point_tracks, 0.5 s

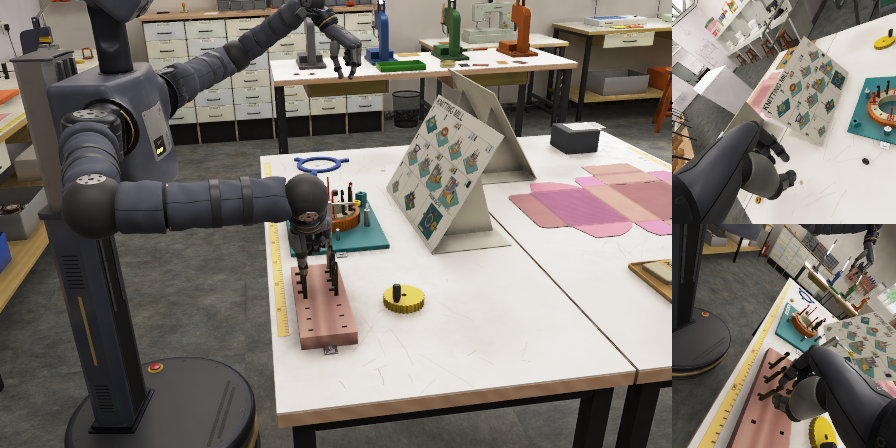R -60 77 1116, 3 87 49, -4 -49 87, 4, tips 15 34 124, 16 61 125, 6 43 75, -10 40 66, -21 39 59. L 28 -420 1675, 4 91 41, -89 -16 43, 5, tips 16 -32 124, 16 -61 125, 6 -44 74, -9 -40 65, -21 -39 59. Base. Camera 629, -3 -91 -41
0: (298.8, 207.5, 1.056)
1: (302.7, 267.6, 1.105)
2: (302.8, 260.6, 1.126)
3: (0.015, 0.034, 0.124)
4: (0.016, 0.061, 0.125)
5: (0.006, 0.043, 0.075)
6: (-0.010, 0.040, 0.066)
7: (-0.021, 0.039, 0.059)
10: (343.7, 28.8, 1.625)
11: (341.0, 73.2, 1.680)
12: (349.1, 73.7, 1.669)
13: (0.016, -0.032, 0.124)
14: (0.016, -0.061, 0.125)
15: (0.006, -0.044, 0.074)
16: (-0.009, -0.040, 0.065)
17: (-0.021, -0.039, 0.059)
base: (0.000, 0.000, 0.000)

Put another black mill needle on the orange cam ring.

0: (298.8, 208.4, 1.058)
1: (302.8, 268.0, 1.108)
2: (302.9, 261.9, 1.126)
3: (0.015, 0.042, 0.124)
4: (0.016, 0.052, 0.125)
6: (-0.010, 0.040, 0.065)
7: (-0.021, 0.039, 0.060)
10: (343.7, 28.8, 1.625)
11: (341.0, 73.2, 1.680)
12: (349.0, 73.6, 1.669)
